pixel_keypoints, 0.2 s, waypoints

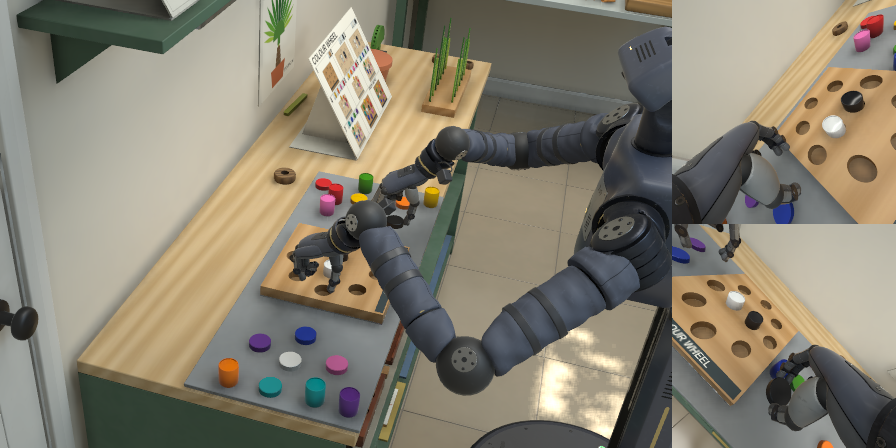R 131 -11 1898, -7 83 56, -100 -8 1, 35, tips 15 20 124, 24 69 125, 6 70 126, -9 41 58, -21 40 53. L -36 109 1667, -7 83 56, 80 38 -46, 49, tips 15 -15 125, 24 -79 125, 6 -78 125, -9 -40 66, -21 -39 60. Base. Camera 1111, 7 -83 -55

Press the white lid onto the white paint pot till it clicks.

R545422480550492481532491480t501516497i499492498m500492498r499501499l500501499 L476532472487620473459597474t500501500i500500500m500500500r500500500l499500499 B500500500
